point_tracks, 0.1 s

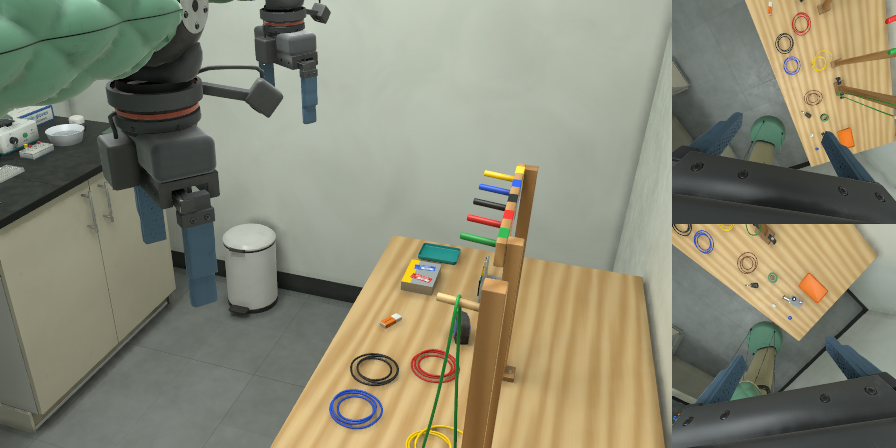R -137 28 548, -1 89 46, 54 39 -75, 110. L -76 -190 1032, 2 88 47, 59 37 -72, 110. Camera 1799, 0 -89 -46
0: (158.3, 120.9, 0.493)
1: (150.8, 225.9, 0.597)
2: (204.0, 291.4, 0.499)
10: (283.1, 28.9, 0.975)
11: (310.1, 115.2, 0.985)
12: (267.0, 95.9, 1.079)

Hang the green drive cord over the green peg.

0: (159.7, 121.6, 0.493)
1: (152.1, 226.5, 0.596)
2: (205.6, 292.1, 0.499)
10: (297.7, 45.9, 0.939)
11: (332.2, 133.1, 0.955)
12: (280.7, 113.6, 1.043)
